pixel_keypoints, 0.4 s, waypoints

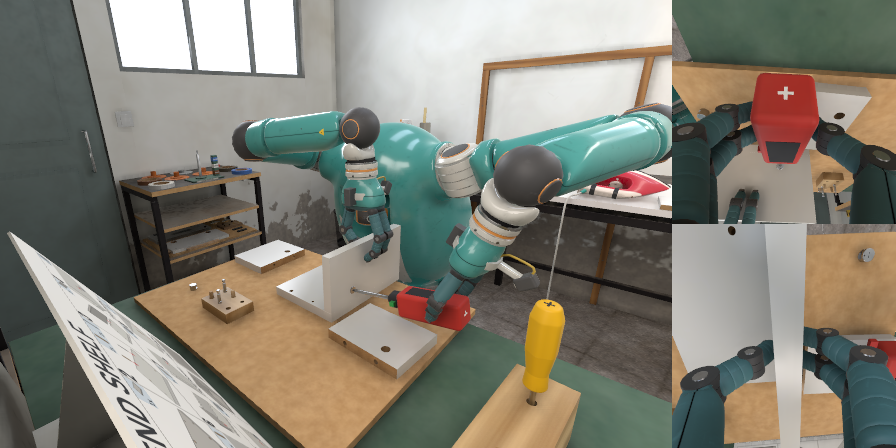R 57 54 695, 6 96 27, 74 14 -65, 11, tips 0 -13 142, 12 15 145, -12 15 145. L 162 127 549, -27 79 55, -67 26 -70, 35, tips 0 26 144, 12 -27 146, -12 -27 146. Base. Camera 391, -3 -95 -32

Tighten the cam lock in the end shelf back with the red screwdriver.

R526452500525540496532543506t500526486i500478490m500479491 L646533490599628501612612483t500469486i500526491m500526491
